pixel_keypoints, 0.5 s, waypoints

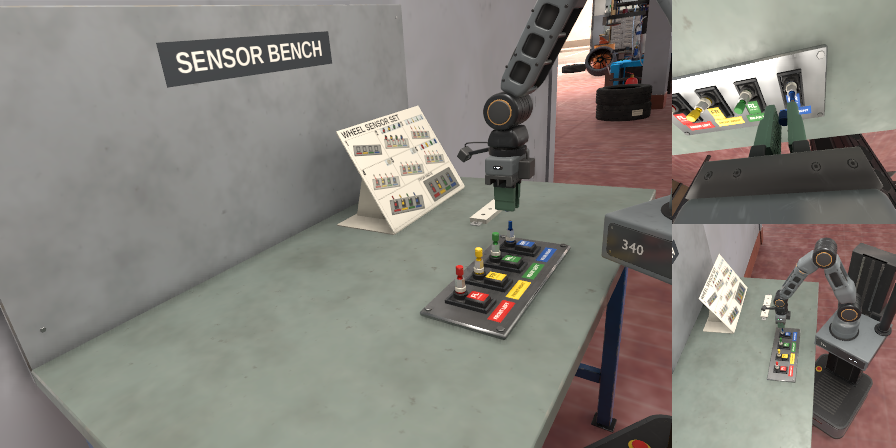R 351 -43 910, 12 93 34, 65 -34 68, 12. Base. Camera 435, -13 -93 -34

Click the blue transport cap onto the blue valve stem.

R672393513670480517674475508 B500500500
